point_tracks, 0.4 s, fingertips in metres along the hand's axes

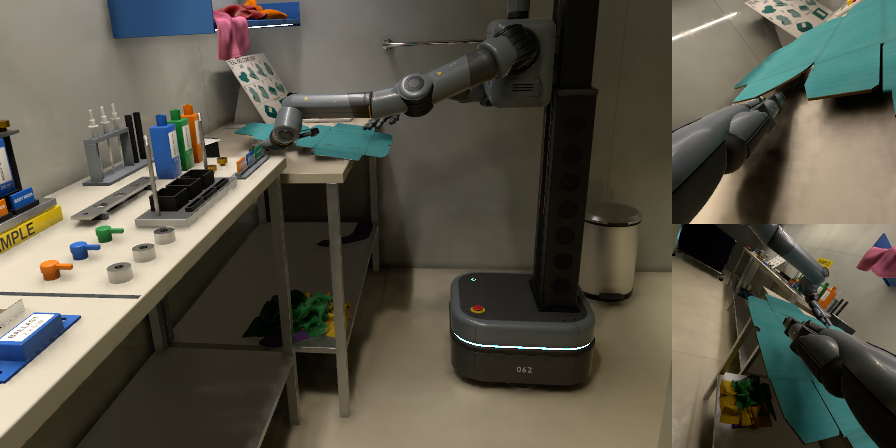R 186 -304 2031, -9 100 2, -61 -4 -79, 28, tips 58 103 74, 33 142 96, 6 153 101, -22 142 100. L -182 -168 1767, -5 82 56, 53 50 -68, 28, tips 58 -103 74, 33 -143 96, 6 -153 102, -22 -144 97. Base. Camera 1187, -5 -94 -33
0: (390.9, 102.7, 2.029)
1: (391.3, 137.8, 2.050)
2: (383.9, 135.6, 2.012)
3 thumb: (0.058, 0.103, 0.074)
4 index: (0.033, 0.142, 0.096)
5 middle: (0.006, 0.153, 0.101)
6 ring: (-0.022, 0.142, 0.100)
10: (275.3, 132.4, 1.699)
11: (279.3, 171.6, 1.750)
12: (272.0, 164.8, 1.783)
13 thumb: (0.058, -0.103, 0.074)
14 index: (0.033, -0.143, 0.096)
15 middle: (0.006, -0.153, 0.102)
16 ring: (-0.022, -0.144, 0.097)
base: (0.000, 0.000, 0.000)

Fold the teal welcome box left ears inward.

0: (366.8, 107.8, 2.011)
1: (367.8, 143.1, 2.032)
2: (360.6, 141.1, 1.993)
3 thumb: (0.058, 0.104, 0.074)
4 index: (0.033, 0.142, 0.097)
5 middle: (0.006, 0.152, 0.101)
6 ring: (-0.022, 0.146, 0.095)
10: (275.2, 132.5, 1.700)
11: (279.2, 171.6, 1.751)
12: (272.1, 164.9, 1.784)
13 thumb: (0.058, -0.104, 0.074)
15 middle: (0.006, -0.152, 0.102)
16 ring: (-0.022, -0.144, 0.096)
